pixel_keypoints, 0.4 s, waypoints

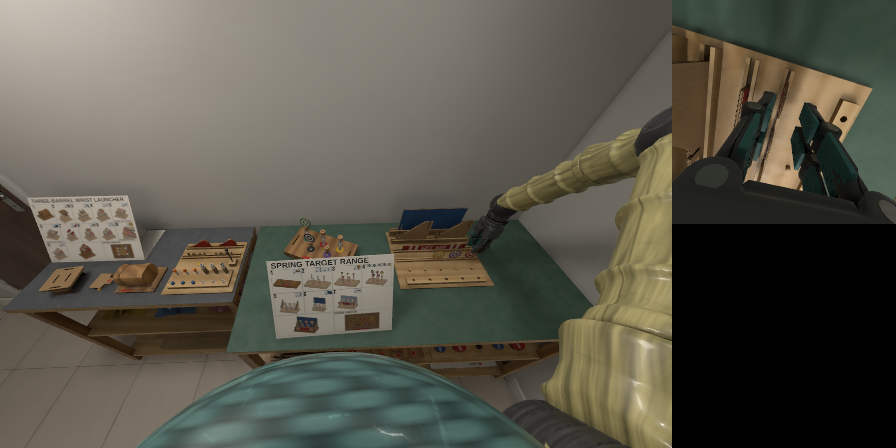R 609 96 974, 0 71 71, 3 71 -71, 30. Base. Camera 1666, 0 -70 -71

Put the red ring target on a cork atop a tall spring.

R652505506636527506642540506 B500500500
